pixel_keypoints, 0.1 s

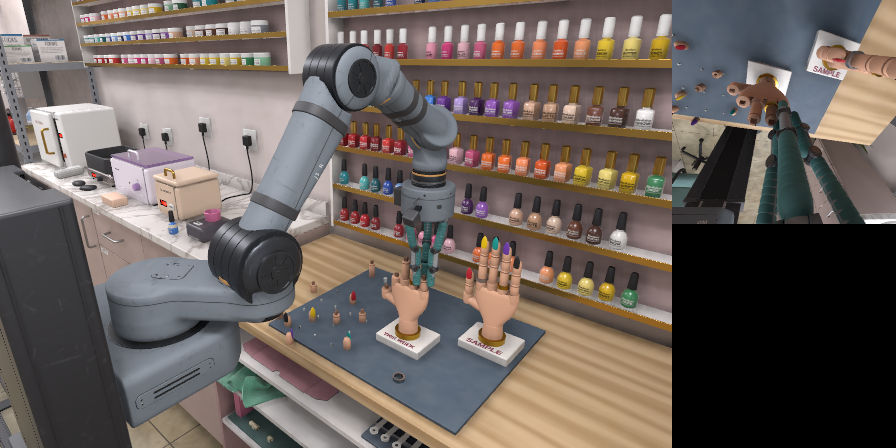R 179 109 938, 3 93 36, 97 -11 21, 16. Base. Camera 620, -2 -93 -36

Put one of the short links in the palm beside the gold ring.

R589496501575581500598577503 B500500500
